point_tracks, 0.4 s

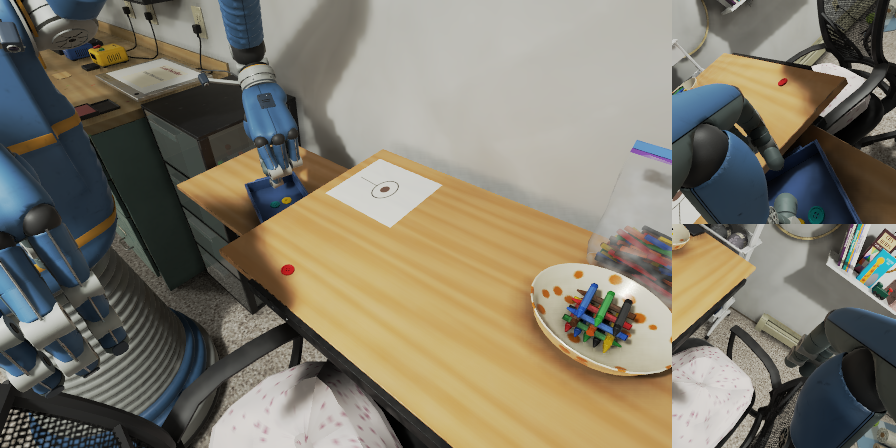R -298 78 409, 3 76 65, 72 43 -54, 154, tips 26 -17 196, 37 167 199, 7 168 200, -22 168 194. L -157 -113 918, 7 80 59, -40 -52 75, 18, tips 30 -44 176, 31 -106 178, 11 -70 119, -19 -65 107. Camera 1371, -4 -76 -65
0: (1.4, 208.1, 0.331)
1: (45.4, 255.4, 0.456)
2: (97.4, 339.1, 0.362)
3: (0.026, -0.017, 0.196)
4: (0.037, 0.167, 0.199)
5: (0.007, 0.168, 0.200)
6: (-0.022, 0.168, 0.194)
10: (263.4, 132.6, 0.847)
11: (270.4, 174.7, 0.933)
12: (274.5, 181.3, 0.904)
13: (0.030, -0.044, 0.176)
14: (0.031, -0.106, 0.178)
15: (0.011, -0.070, 0.119)
16: (-0.019, -0.065, 0.107)

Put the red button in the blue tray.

0: (0.6, 208.4, 0.331)
1: (45.1, 255.9, 0.456)
2: (97.0, 339.5, 0.362)
10: (264.7, 131.8, 0.747)
11: (271.9, 178.4, 0.834)
12: (276.7, 186.3, 0.805)
13: (0.030, -0.043, 0.176)
14: (0.031, -0.107, 0.178)
16: (-0.019, -0.064, 0.107)
